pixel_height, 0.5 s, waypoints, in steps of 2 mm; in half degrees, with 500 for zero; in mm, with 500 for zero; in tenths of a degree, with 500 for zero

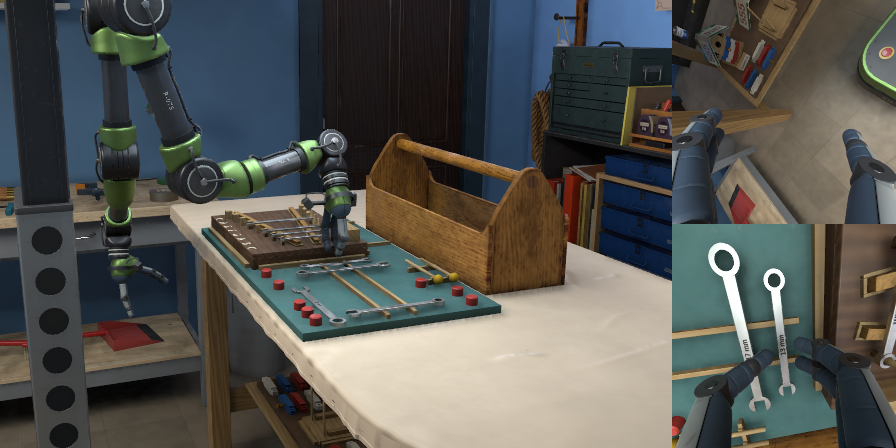R -2 506 1861, -4 99 9, -35 -10 93, 22, tips 0 -20 145, 12 19 147, -12 19 146. L -573 783 2321, 49 84 22, -52 49 -70, 126, tips 0 75 145, 12 -74 147, -12 -74 147. Base. Camera 1528, 0 23 97, 100 0 0

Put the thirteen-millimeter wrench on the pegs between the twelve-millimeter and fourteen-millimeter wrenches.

R335260494500499500501t500501500i500499500m500500501 L146295372 B500500500
